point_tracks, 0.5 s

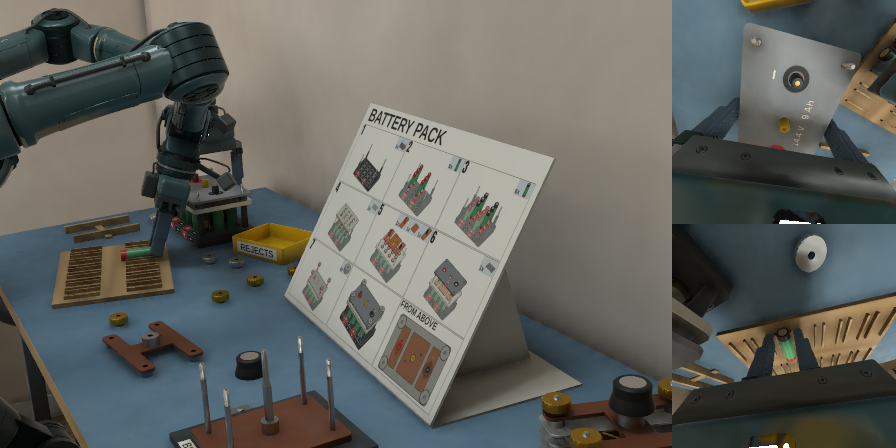R -292 33 1492, -28 94 20, 23 27 -94, 28. L -230 -56 1620, 6 95 29, -88 18 -43, 110. Base. Camera 485, -5 -95 -29
0: (173.8, 173.6, 1.468)
1: (155.2, 239.3, 1.514)
2: (156.5, 247.8, 1.470)
10: (198.5, 124.5, 1.584)
11: (170.0, 197.6, 1.592)
12: (239.2, 185.2, 1.648)
base: (0.000, 0.000, 0.000)

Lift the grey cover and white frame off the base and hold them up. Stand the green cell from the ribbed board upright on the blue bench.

0: (173.7, 175.3, 1.468)
1: (155.6, 243.4, 1.502)
2: (156.1, 247.0, 1.483)
10: (198.4, 126.3, 1.585)
11: (181.0, 197.4, 1.601)
12: (228.8, 188.8, 1.640)
